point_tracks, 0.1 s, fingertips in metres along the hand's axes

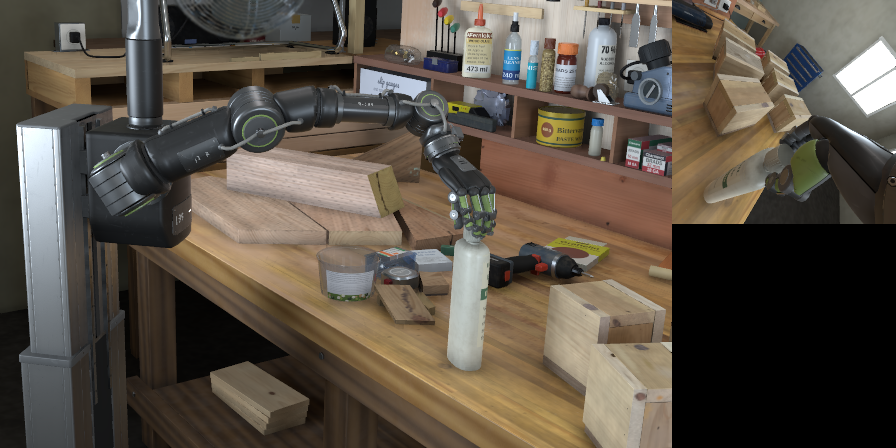R 238 2 1666, -3 97 25, 67 20 -71, 45, tips 16 20 113, 25 81 114, 6 80 114, -11 81 112, -28 79 98. Camera 731, 3 -96 -29
0: (475.7, 156.2, 1.636)
1: (457.2, 220.2, 1.689)
2: (486.0, 227.7, 1.643)
3 thumb: (0.016, 0.020, 0.113)
4 index: (0.025, 0.081, 0.114)
5 middle: (0.006, 0.080, 0.114)
6 ring: (-0.011, 0.081, 0.112)
7 little: (-0.028, 0.079, 0.098)

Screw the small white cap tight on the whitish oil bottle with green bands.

0: (474.3, 155.8, 1.634)
1: (454.0, 221.1, 1.680)
2: (488.8, 226.0, 1.649)
3 thumb: (0.017, 0.020, 0.113)
4 index: (0.025, 0.080, 0.114)
5 middle: (0.006, 0.081, 0.114)
6 ring: (-0.011, 0.082, 0.112)
7 little: (-0.028, 0.080, 0.098)
